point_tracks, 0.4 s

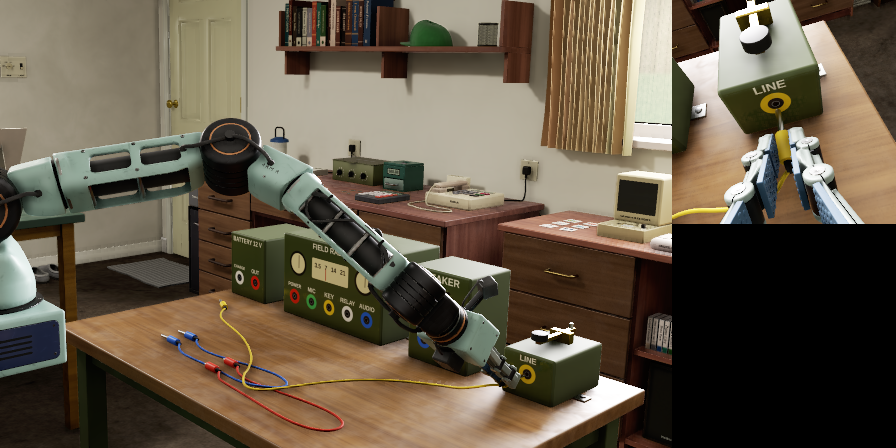R 267 240 1315, 57 51 64, 67 15 -72, 12. Base. Camera 541, 2 -98 -19
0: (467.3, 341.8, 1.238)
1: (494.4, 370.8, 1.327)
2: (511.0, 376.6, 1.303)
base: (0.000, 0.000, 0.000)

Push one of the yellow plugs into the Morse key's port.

0: (474.8, 339.9, 1.250)
1: (504.4, 369.8, 1.334)
2: (514.6, 373.3, 1.320)
